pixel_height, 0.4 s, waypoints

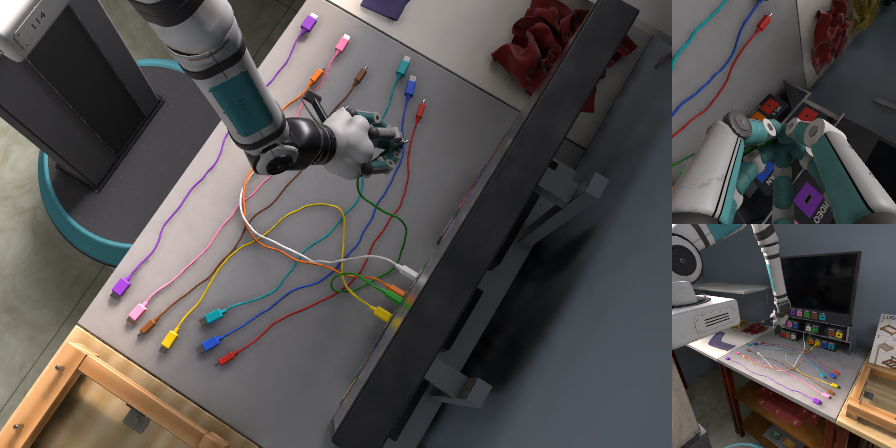R 97 1087 376, 73 65 21, 66 -60 -45, 4, tips 0 -17 145, 6 -7 144, 6 4 144, -4 4 143, -15 0 147. Base. Camera 1274, 1 98 22, 100 -1 0

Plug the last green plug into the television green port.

R377168219501549490496t499513492i486509489m488488489r510489490l524498487 B500500500
